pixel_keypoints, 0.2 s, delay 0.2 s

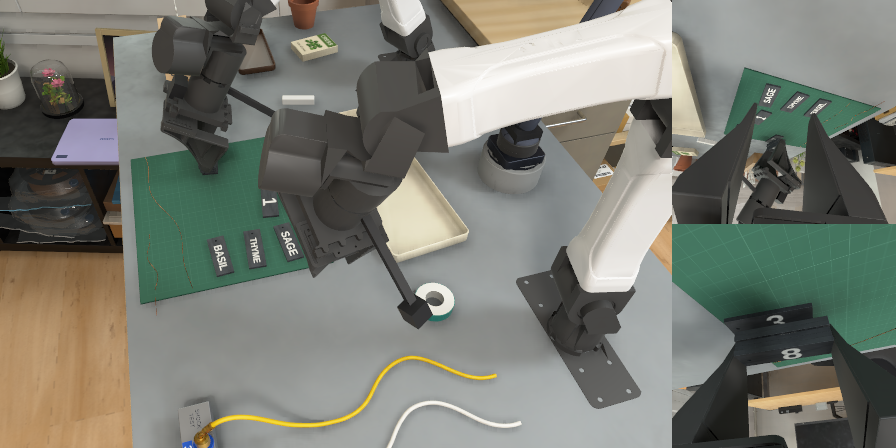R -209 -118 926, -49 64 59, 16 73 -66, 70. L -4 46 660, -28 30 91, -88 31 -37, 44. Camera 640, 1 -67 -74

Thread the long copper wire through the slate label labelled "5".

R402303508373364504374411511 L529515500
